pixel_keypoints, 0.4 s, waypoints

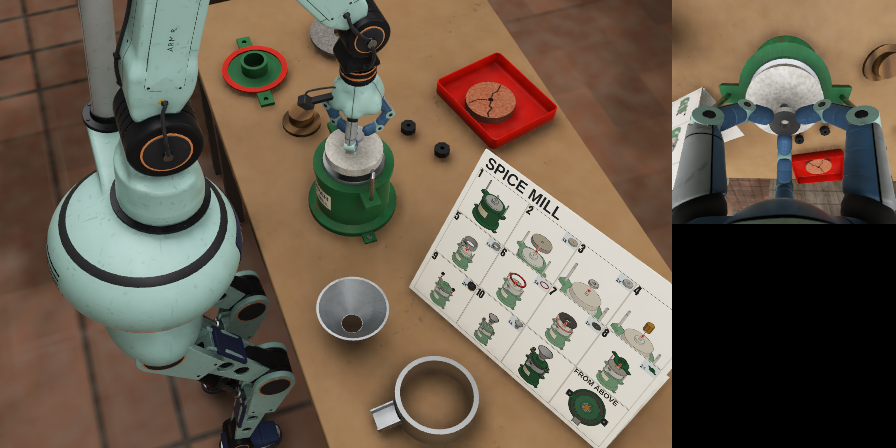R 33 -152 1446, -1 59 80, 18 -79 59, 28, tips 0 -21 132, 19 11 132, -18 12 131. Base. Camera 1275, 0 -58 -82

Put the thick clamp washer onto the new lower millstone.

R520302504517385507519364501t500505497i493496496m507497497 B500500500
